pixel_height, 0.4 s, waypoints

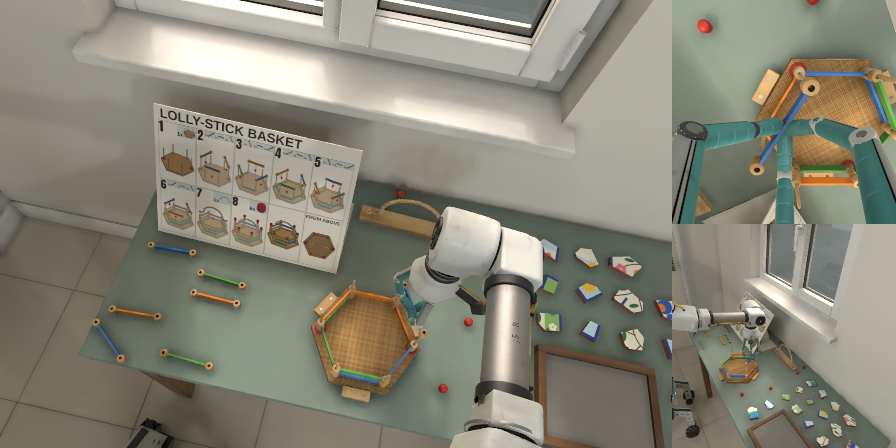R 198 838 274, -2 100 -1, -94 -2 -33, 0, tips 0 -7 198, 2 4 198, -5 4 198. Base. Camera 972, 5 88 47, 100 -6 0

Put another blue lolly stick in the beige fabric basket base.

R404320062500498500551t500529487i466477477m535479478 B500500500
